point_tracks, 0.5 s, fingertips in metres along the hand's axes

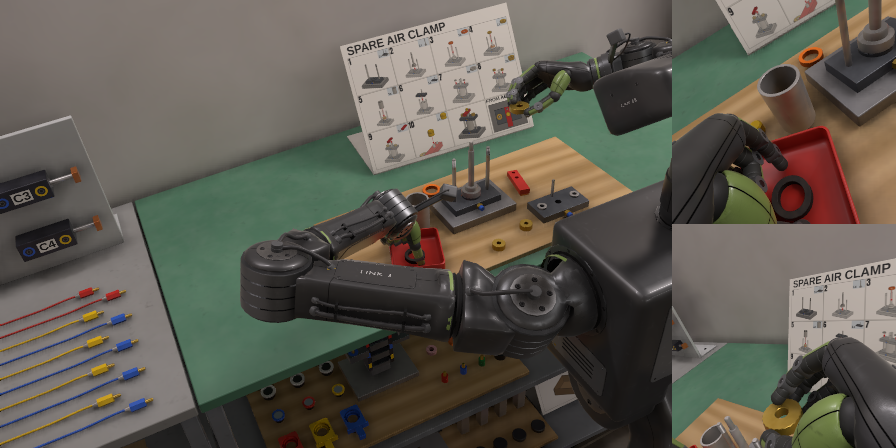R 362 -232 1306, -70 71 7, -57 -61 55, 26, tips 15 26 124, 21 62 124, 4 72 126, -12 63 121, -27 65 110. L 153 49 1301, 36 69 63, 23 59 -77, 31, tips 15 -15 125, 15 -78 126, 6 -43 69, -10 -41 59, -21 -39 54. Base. Camera 910, -12 -77 -63
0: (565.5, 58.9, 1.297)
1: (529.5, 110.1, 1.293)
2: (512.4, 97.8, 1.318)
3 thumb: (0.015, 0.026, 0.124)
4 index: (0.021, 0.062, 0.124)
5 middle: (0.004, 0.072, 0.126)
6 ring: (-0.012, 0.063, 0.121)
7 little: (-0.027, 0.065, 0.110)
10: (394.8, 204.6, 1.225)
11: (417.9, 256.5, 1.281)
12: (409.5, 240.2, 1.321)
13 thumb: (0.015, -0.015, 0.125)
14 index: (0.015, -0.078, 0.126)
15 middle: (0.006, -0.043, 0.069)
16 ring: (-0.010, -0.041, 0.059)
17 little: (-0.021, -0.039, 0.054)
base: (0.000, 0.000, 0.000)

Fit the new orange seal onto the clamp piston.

0: (565.5, 58.9, 1.297)
1: (526.7, 108.0, 1.297)
2: (515.0, 99.7, 1.314)
3 thumb: (0.015, 0.036, 0.122)
4 index: (0.021, 0.063, 0.124)
5 middle: (0.005, 0.063, 0.123)
6 ring: (-0.013, 0.063, 0.120)
7 little: (-0.027, 0.066, 0.110)
10: (393.0, 180.5, 1.199)
11: (416.7, 234.5, 1.255)
12: (408.3, 218.8, 1.294)
13 thumb: (0.015, -0.016, 0.125)
15 middle: (0.006, -0.043, 0.074)
16 ring: (-0.010, -0.041, 0.065)
17 little: (-0.021, -0.039, 0.058)
